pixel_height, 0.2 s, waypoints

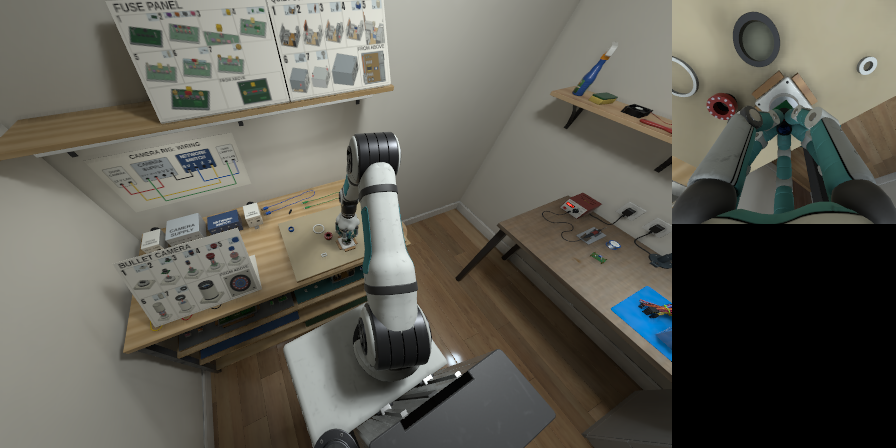R 53 865 639, 0 100 0, 35 0 -94, 14, tips 0 -15 147, 14 -4 147, 9 12 147, -9 13 146, -14 -4 147. Base. Camera 952, 0 77 63, 100 0 0

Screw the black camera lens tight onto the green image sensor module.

R346234087500498500501t500499500i501500500m500501500r500501500l499500500 B500500500
